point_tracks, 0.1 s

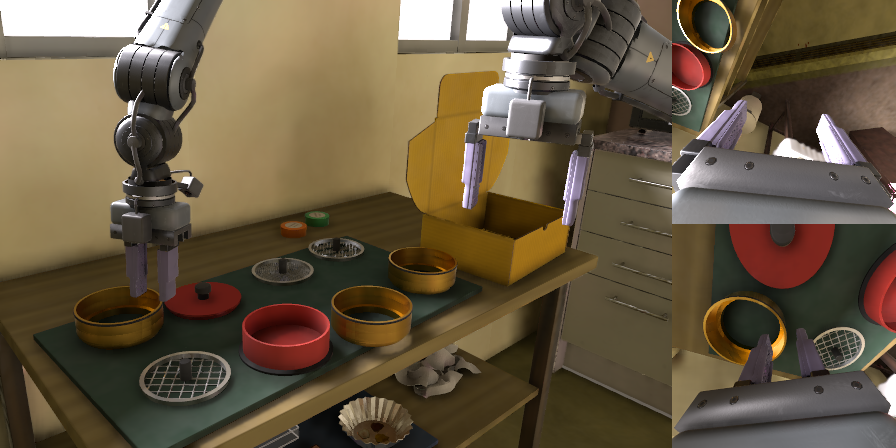R -256 90 814, -5 97 25, 97 11 -21, 34. L 199 -22 634, -3 94 33, 89 18 -41, 94. Camera 444, 3 -94 -33
0: (149.8, 203.4, 0.784)
1: (134.7, 284.7, 0.820)
2: (169.5, 289.8, 0.808)
10: (534.1, 90.0, 0.595)
11: (573.6, 211.1, 0.610)
12: (466.3, 194.2, 0.657)

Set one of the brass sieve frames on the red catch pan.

0: (151.2, 215.9, 0.790)
1: (136.2, 296.0, 0.826)
2: (170.8, 301.2, 0.815)
10: (534.0, 90.0, 0.595)
11: (573.6, 211.1, 0.610)
12: (466.2, 194.2, 0.658)
